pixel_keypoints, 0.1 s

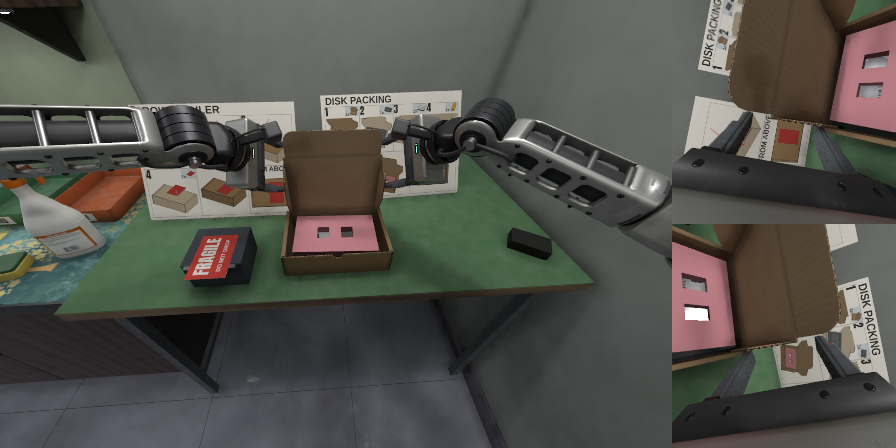R 114 -132 529, -44 1 90, -9 -100 -3, 84. L -124 -122 518, 36 -3 93, 0 100 3, 84. Base. Camera 461, 0 -74 -68

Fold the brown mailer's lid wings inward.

R593384499552445500542374488 L402393499442451499449377490 B500500500
